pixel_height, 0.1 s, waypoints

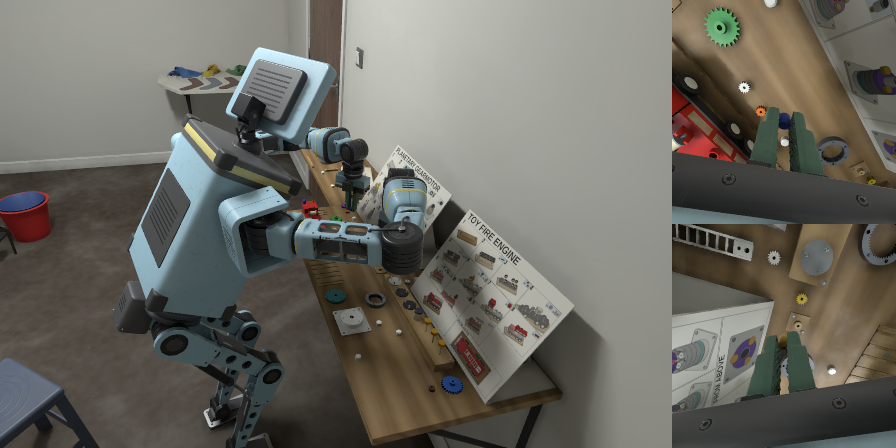R 203 754 1163, 0 100 0, -71 0 -71, 9. L 81 757 1382, 1 100 0, 85 -1 -52, 12. Base. Camera 871, 2 51 86, 100 -4 0

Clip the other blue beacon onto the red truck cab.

R392241116500500500491 L338201121499500501488 B500500500
